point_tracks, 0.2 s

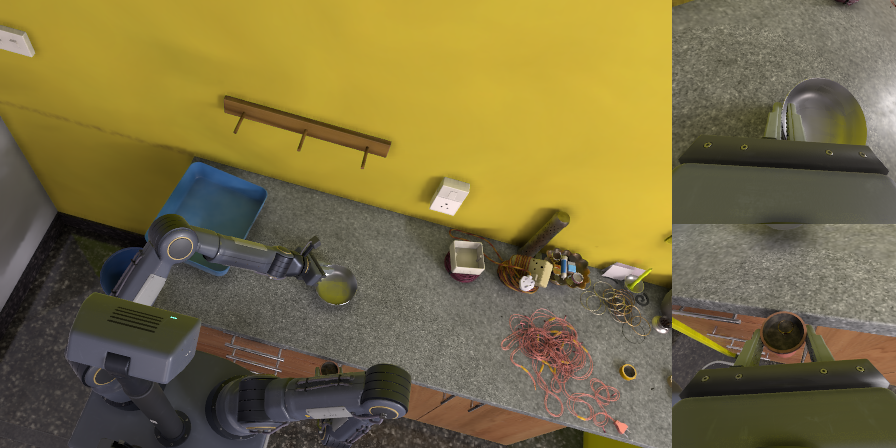R -20 420 1579, -11 -44 89, 99 4 14, 54. L -23 134 1670, 59 14 79, 49 72 -49, 6. Camera 1576, 14 -47 -87
0: (332.2, 402.1, 1.472)
1: (314.8, 371.4, 1.574)
2: (340.9, 371.5, 1.585)
10: (301.5, 264.3, 1.575)
11: (329.2, 271.0, 1.663)
12: (325.0, 264.4, 1.676)

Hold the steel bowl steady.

0: (333.8, 400.8, 1.446)
1: (316.0, 369.8, 1.548)
2: (340.7, 369.2, 1.558)
10: (301.8, 248.7, 1.599)
11: (329.2, 256.3, 1.687)
12: (325.2, 250.1, 1.700)
